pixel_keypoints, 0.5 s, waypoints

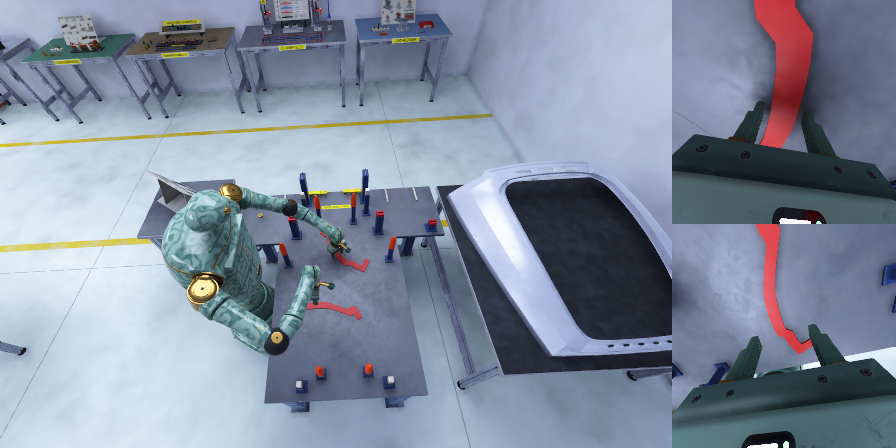R -95 339 1329, 5 61 79, 3 79 -61, 66. L 9 184 1697, 4 59 80, -79 51 -34, 52. Base. Camera 1481, -4 -60 -80

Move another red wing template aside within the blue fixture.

R476588500479592500479618500 L500528500498546502504541497 B500500500
